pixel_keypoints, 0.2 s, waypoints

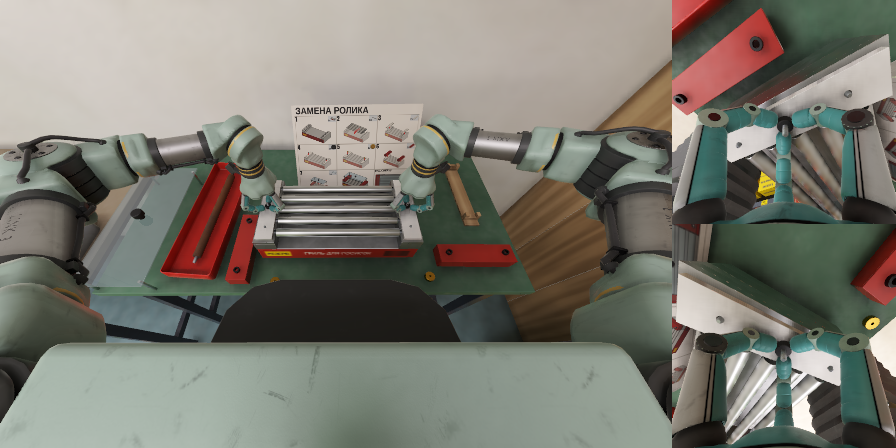R 211 -51 669, 0 54 84, -1 84 -54, 18, tips 0 -18 132, 14 8 132, -15 8 132. L -201 -49 667, 0 53 84, 0 -84 53, 19, tips 0 18 132, 15 -8 132, -14 -9 132. Base. Head 0 57. Camera 660, 0 -54 -84

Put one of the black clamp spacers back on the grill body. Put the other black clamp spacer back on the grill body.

R581431499568464504570484495t500496500i505504500m495503500 L420432500433464503431484496t500504500i505497500m496498500 B500500500 E500500
